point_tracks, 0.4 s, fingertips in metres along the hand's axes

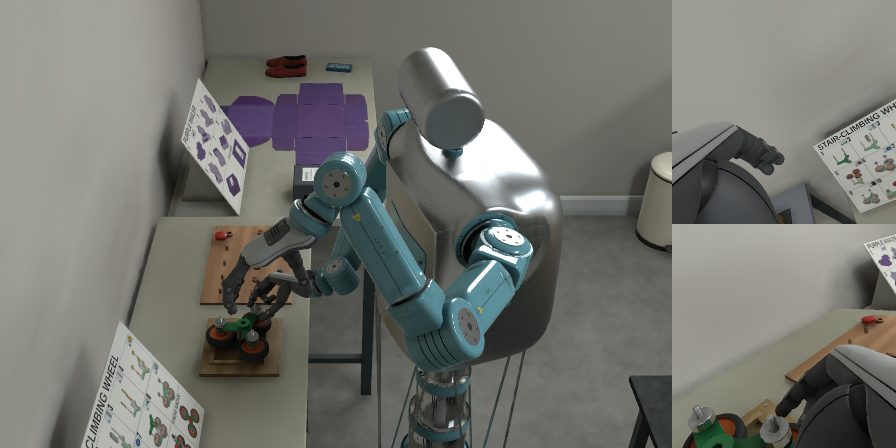R -186 200 2080, -70 71 -2, -52 -49 70, 25, tips 10 17 124, 16 71 126, 7 43 74. L -99 105 1317, 0 82 58, 96 -16 24, 96, tips 15 12 123, 21 -106 124, 4 -106 125. Base. Camera 1437, 0 -82 -58
0: (291.7, 271.3, 2.082)
1: (260.5, 312.9, 2.064)
2: (251.7, 302.3, 2.095)
3 thumb: (0.010, 0.017, 0.124)
4 index: (0.016, 0.071, 0.126)
5 middle: (0.007, 0.043, 0.074)
10: (265.5, 228.2, 1.247)
11: (306.3, 286.5, 1.330)
12: (230.6, 300.7, 1.303)
13 thumb: (0.015, 0.012, 0.123)
14 index: (0.021, -0.106, 0.124)
15 middle: (0.004, -0.106, 0.125)
base: (0.000, 0.000, 0.000)

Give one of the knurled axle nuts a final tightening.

0: (285.4, 265.9, 2.099)
1: (261.5, 311.0, 2.069)
2: (250.5, 303.6, 2.091)
3 thumb: (0.015, 0.023, 0.125)
4 index: (0.016, 0.070, 0.126)
10: (265.7, 228.1, 1.247)
11: (306.4, 286.4, 1.330)
12: (230.8, 300.6, 1.303)
